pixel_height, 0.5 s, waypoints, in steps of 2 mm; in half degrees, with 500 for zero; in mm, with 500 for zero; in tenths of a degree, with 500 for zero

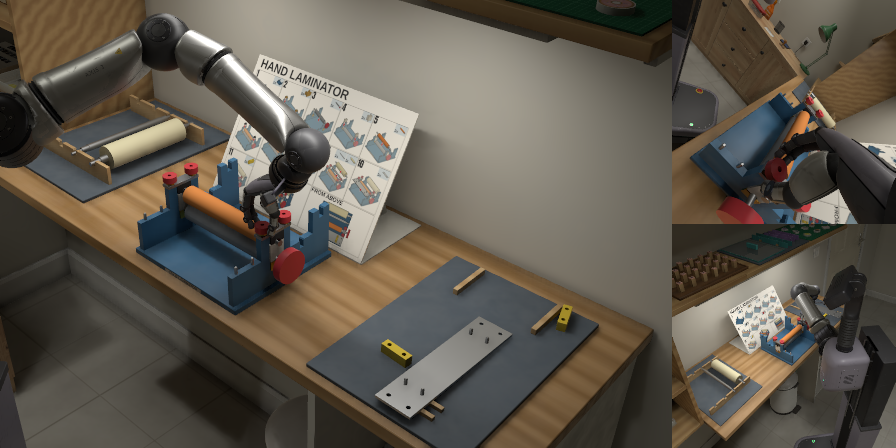R -107 778 1207, 1 100 0, -73 1 68, 29, tips 13 18 104, 20 60 105, 5 60 105, -9 35 52. Base. Camera 1779, 1 54 84, 100 -2 0

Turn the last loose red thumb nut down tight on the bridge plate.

R261225500500414501500t499500500i500500500m500499500r500499503 B500500500
